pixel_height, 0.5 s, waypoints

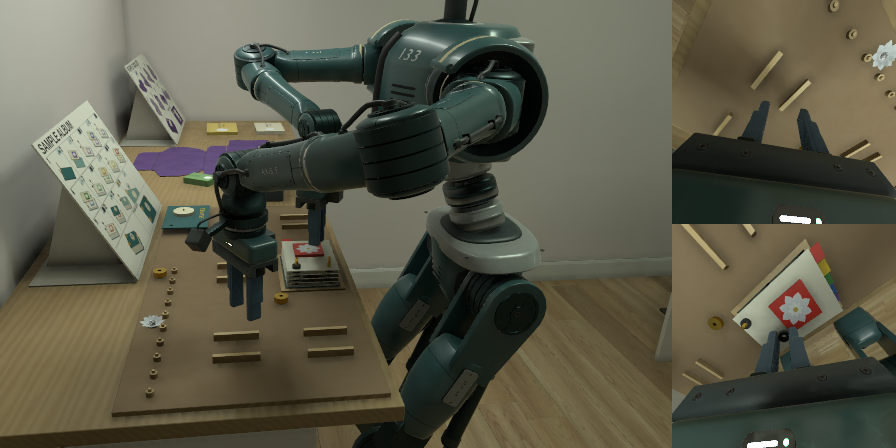R -22 439 1066, -1 100 0, 29 0 96, 15. L -123 452 820, -1 100 1, -62 -1 78, 40. Base. Camera 527, 1 36 93, 100 -3 0

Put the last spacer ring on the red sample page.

R319245087500450500496 L244304074 B500500500
